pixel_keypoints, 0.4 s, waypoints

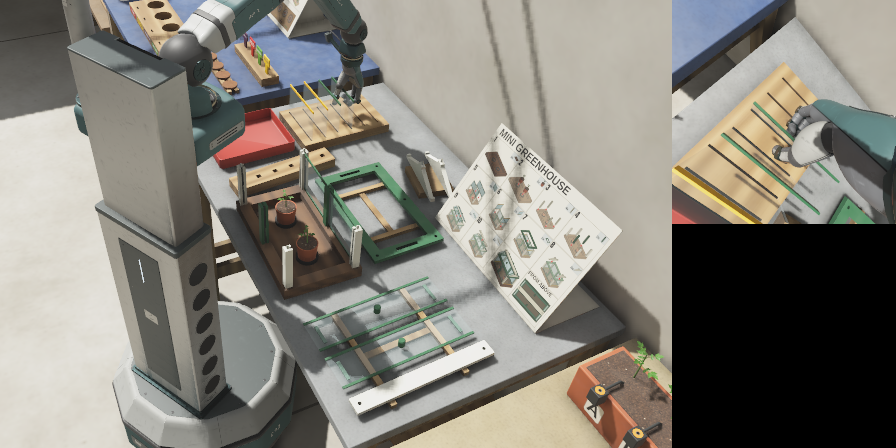R 2 -364 2083, -56 76 32, 68 20 71, 6, tips 16 44 123, 22 64 94, 5 66 100. Base. Camera 1233, 5 -73 -68

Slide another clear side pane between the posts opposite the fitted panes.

R523267500498316501502318498t502507497i500500500m500500500
